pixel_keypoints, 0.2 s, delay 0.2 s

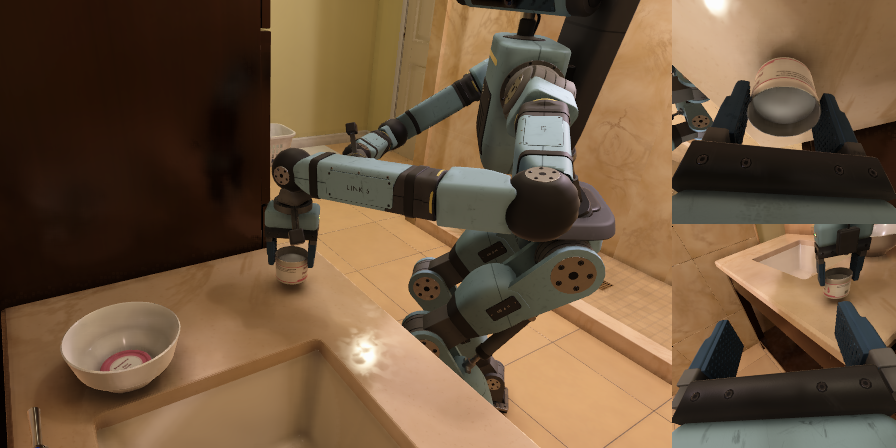R 45 -95 1115, -5 44 -90, -100 -7 1, 94. L -83 61 931, -6 90 44, -100 -7 2, 62. Camera 1396, 6 -90 -44

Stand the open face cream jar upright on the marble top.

R519410500543439500494434500 L457476513428558512483564512
